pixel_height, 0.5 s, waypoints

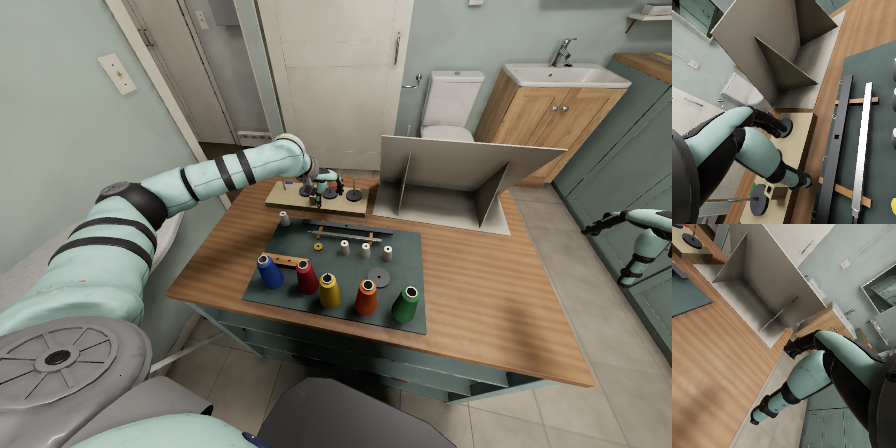R 424 325 207, 0 100 0, 21 0 98, 81, tips 13 -10 103, 18 89 104, 3 90 105. L -40 433 491, 0 100 1, -75 0 -66, 65, tips 13 0 105, 18 -78 106, 3 -79 105. Base. Camera 558, -4 74 67, 100 5 0

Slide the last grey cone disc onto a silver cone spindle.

R606252233t500500500 L370251084498557500501t500500500i500499500m500500500 B500500500
